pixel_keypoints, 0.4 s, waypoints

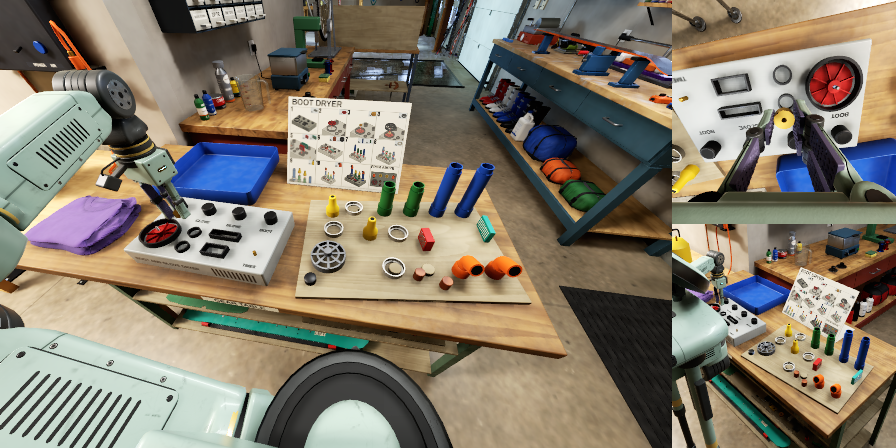R -379 -34 534, 1 69 72, -94 -24 24, 23. Base. Camera 518, 0 -69 -72

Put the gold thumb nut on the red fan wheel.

R277419528319484528306481518 B500500500
